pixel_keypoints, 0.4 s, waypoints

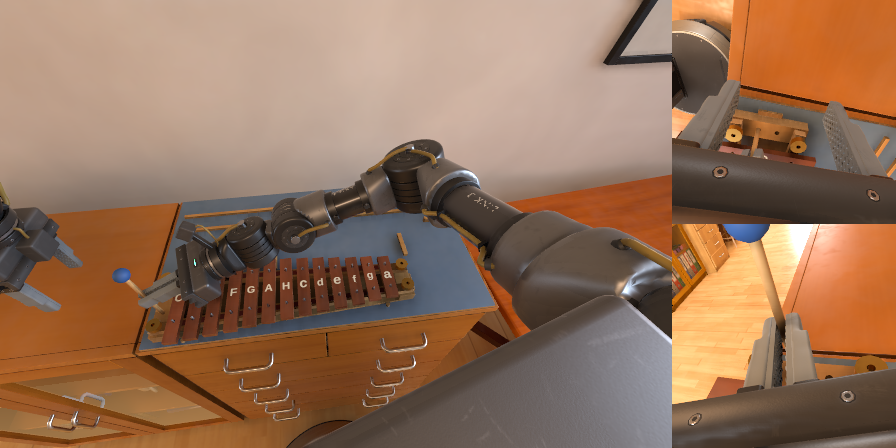R -333 131 519, -88 47 -7, -42 -69 59, 5. L -450 95 478, 0 65 76, -13 -75 65, 70. Base. Camera 1522, 0 -65 -76

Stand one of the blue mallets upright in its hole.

R373561499313623492312595508 L161518500237553497213622504 B500500500
